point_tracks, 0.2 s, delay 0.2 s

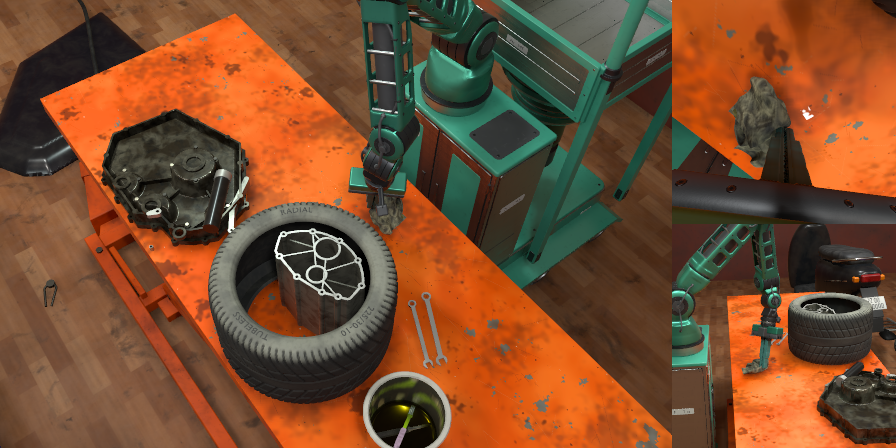R 91 -53 1729, -3 29 96, -99 -11 0, 2. Camera 1395, 1 -59 -81
0: (375.7, 185.0, 1.614)
1: (375.9, 202.2, 1.729)
2: (367.0, 201.2, 1.729)

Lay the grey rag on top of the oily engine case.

0: (366.8, 185.3, 1.622)
1: (367.0, 202.4, 1.737)
2: (359.1, 201.6, 1.737)
